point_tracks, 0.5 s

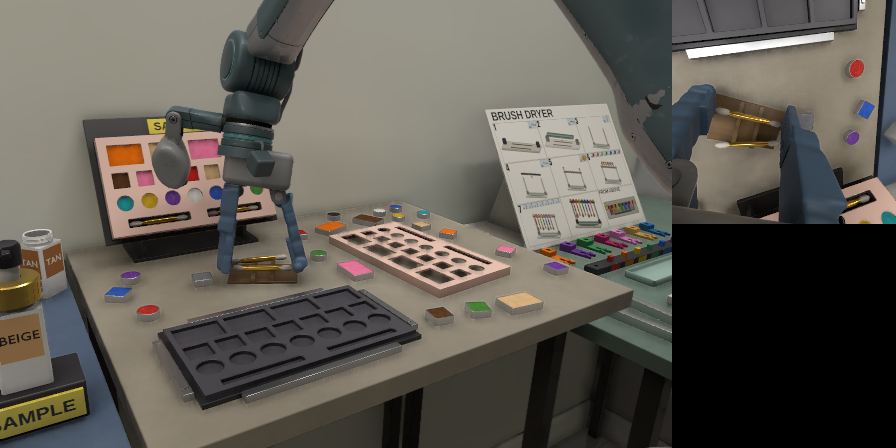R -133 50 695, -14 99 8, -98 -13 -14, 77. Base. Camera 291, 2 -95 -31
0: (242.7, 168.7, 0.685)
1: (268.3, 266.7, 0.702)
2: (192.0, 257.6, 0.688)
base: (0.000, 0.000, 0.000)

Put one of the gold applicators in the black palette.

0: (241.0, 157.2, 0.627)
1: (269.5, 262.9, 0.648)
2: (189.2, 256.3, 0.625)
